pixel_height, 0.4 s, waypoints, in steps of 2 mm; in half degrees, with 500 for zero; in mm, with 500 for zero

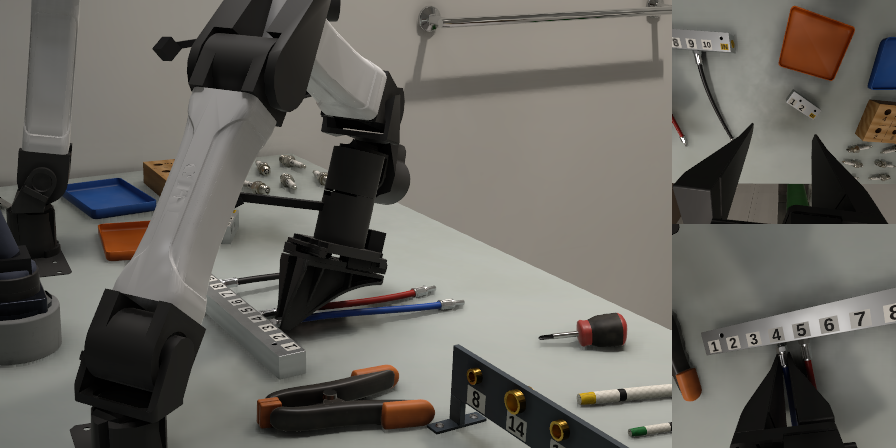R -46 457 1119, -20 94 -27, -46 15 88, 10. L -130 323 1419, -1 100 1, -34 -2 94, 75. Camera 1278, 1 30 95, 100 -2 0

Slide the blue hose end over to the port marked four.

R281314411510500507515 L230131478
